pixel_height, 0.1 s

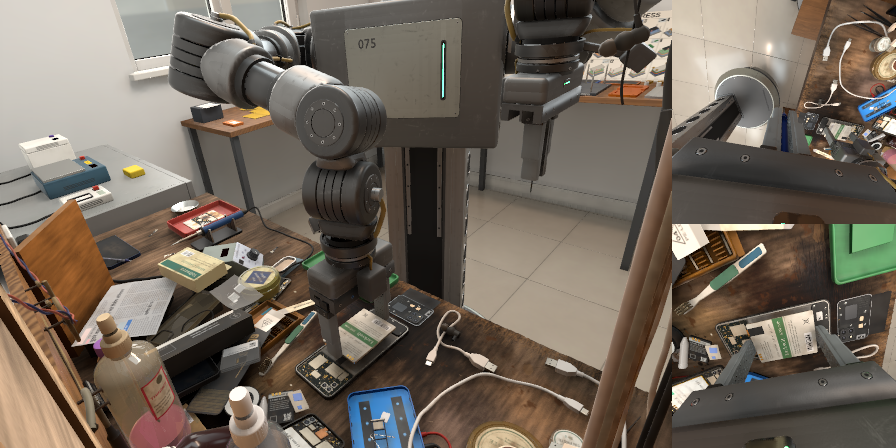R -12 391 425, 0 100 0, 73 0 68, 84. L 234 207 493, 0 100 0, -73 0 -69, 8. Base. Camera 425, -5 47 88, 99 11 0

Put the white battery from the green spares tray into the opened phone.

R359331027500500500495 L533167218500500500492 B500500500
